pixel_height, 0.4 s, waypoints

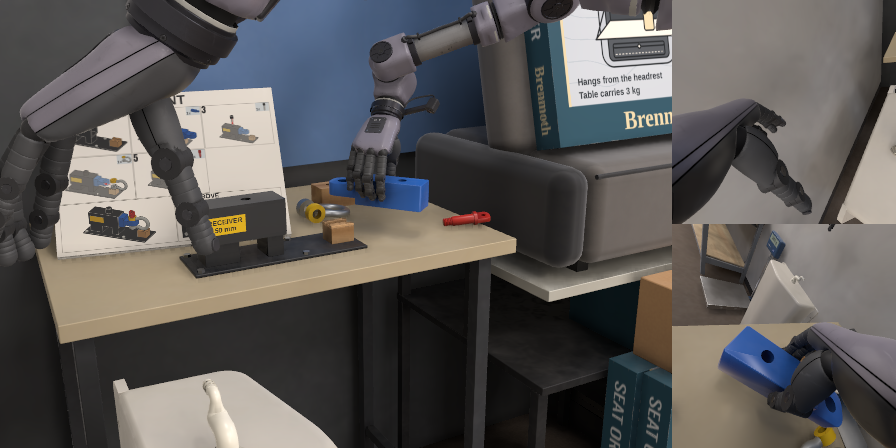R 82 337 1334, 0 100 1, -42 1 -91, 44, tips 15 18 124, 23 77 125, 5 77 125, -14 77 122, -36 86 110. L -148 143 456, 0 100 0, 100 0 -9, 96, tips 15 12 123, 26 -105 124, 5 -106 125, -16 -106 122, -40 -102 103. Base. Camera 421, -1 29 96, 100 2 0

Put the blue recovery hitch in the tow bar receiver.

R366185096499575500485t504539486i498477494m500486496r500494499l499501501 L114236278500500500500 B500500500
